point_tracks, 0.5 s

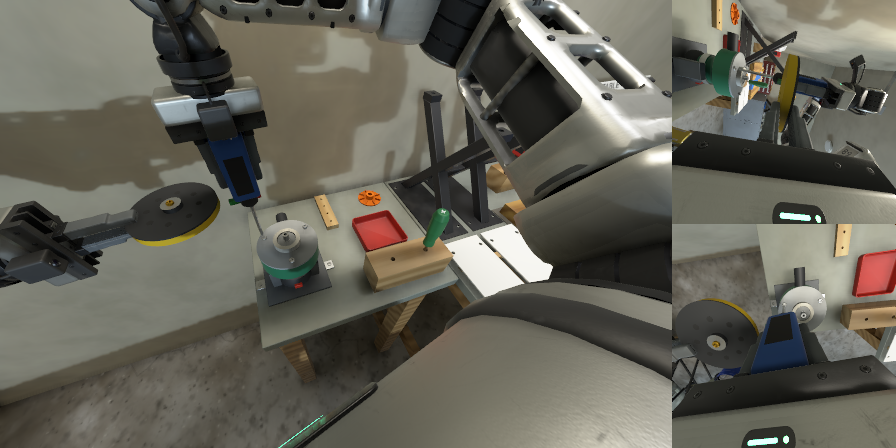R -149 -77 346, 0 67 74, 90 -31 29, 42. L -297 0 325, 90 -32 29, 0 -67 -74, 13. Base. Head -30 48. Camera 502, 0 -67 -74
0: (205.3, 86.3, 0.257)
1: (217.3, 178.6, 0.337)
2: (258.5, 168.6, 0.355)
10: (22.9, 252.1, 0.291)
11: (122.8, 214.8, 0.313)
12: (138.3, 230.3, 0.338)
base: (0.000, 0.000, 0.000)
head: (-0.522, 0.836)

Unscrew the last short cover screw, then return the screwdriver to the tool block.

0: (211.4, 100.3, 0.269)
1: (225.0, 185.6, 0.350)
2: (258.3, 177.1, 0.365)
10: (23.1, 252.3, 0.291)
11: (126.0, 218.1, 0.318)
12: (135.4, 227.4, 0.333)
